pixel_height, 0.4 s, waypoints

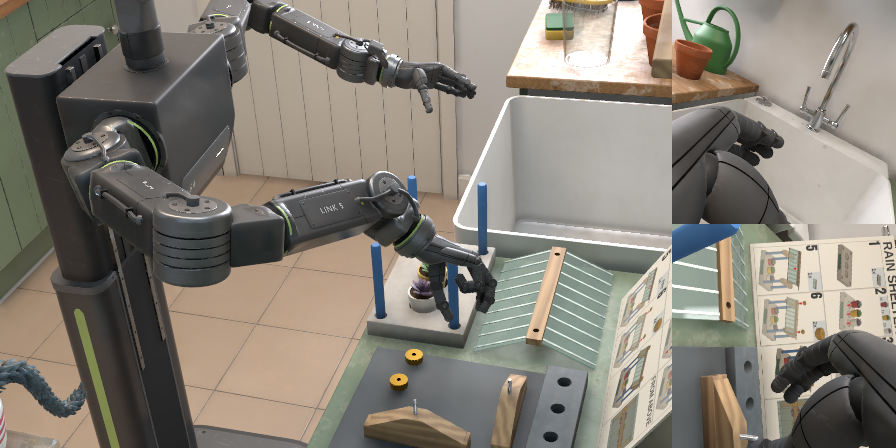R 108 883 1151, 14 88 -46, 95 1 31, 37, tips 13 15 105, 20 64 105, 5 65 106, -8 33 55, -18 33 50. L 144 837 1738, 50 43 -76, -86 12 -50, 81, tips 13 10 103, 18 -89 104, 3 -90 105, -11 -90 102, -24 -88 86. Base. Camera 1043, -5 53 84, 100 8 0

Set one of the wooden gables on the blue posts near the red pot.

R503358115498564500499t500500500r500500500l500500500 L449097206500500500500 B500500500
